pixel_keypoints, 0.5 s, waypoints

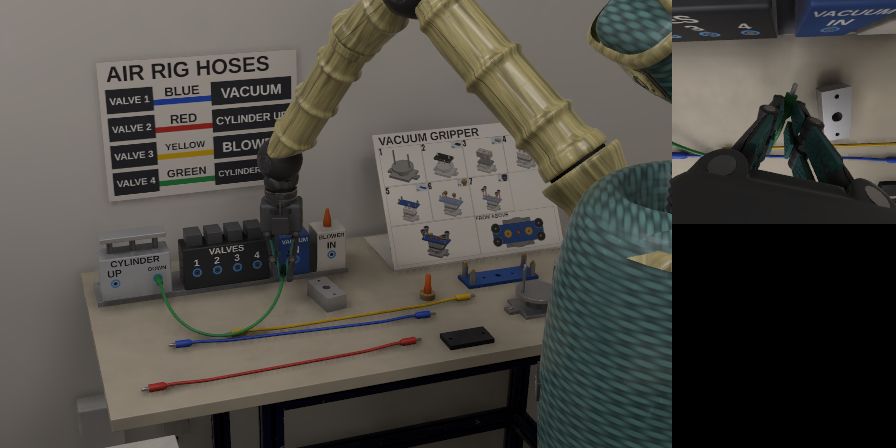R -105 89 1901, 1 92 38, 100 -1 -1, 12. Camera 1745, 0 -92 -39

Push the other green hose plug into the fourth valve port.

R429489511426571510436570513
